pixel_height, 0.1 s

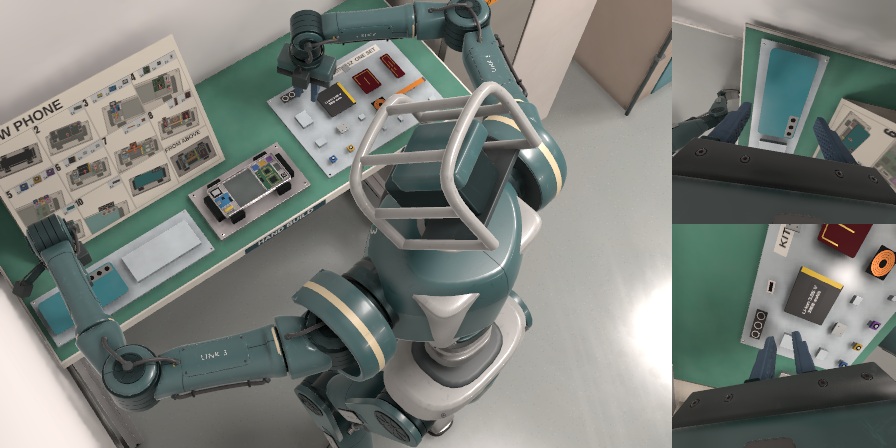R -1 1664 1123, 1 100 0, 94 -1 -33, 23. L -423 1648 678, 0 100 0, -59 0 80, 88. Base. Camera 1725, 3 90 44, 100 -4 0

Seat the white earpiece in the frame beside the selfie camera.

R310081058501518500500 L075284076
